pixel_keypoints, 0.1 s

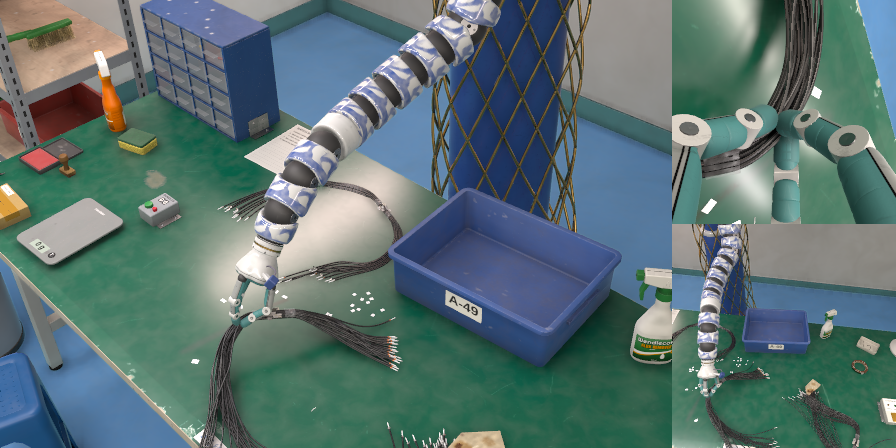R -201 195 1842, -38 92 13, -92 -39 7, 3, tips 0 -13 145, 2 1 146, -10 8 145. Camera 1364, -6 -78 -62

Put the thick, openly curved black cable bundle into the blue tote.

R420525479408611479390600479t500522488i471484473m526483479
